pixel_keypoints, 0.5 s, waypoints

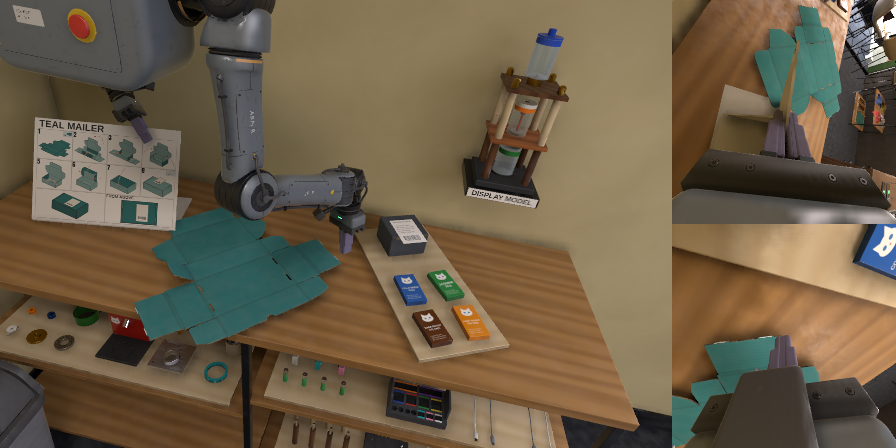R 27 68 1240, -4 86 51, 64 41 -64, 0. L -562 -256 1313, 49 86 10, 5 9 -99, 7. Base. Camera 836, 10 -82 -57

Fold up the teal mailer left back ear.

R505510510500560511506568506 L290319500311371503313373497 B500500500
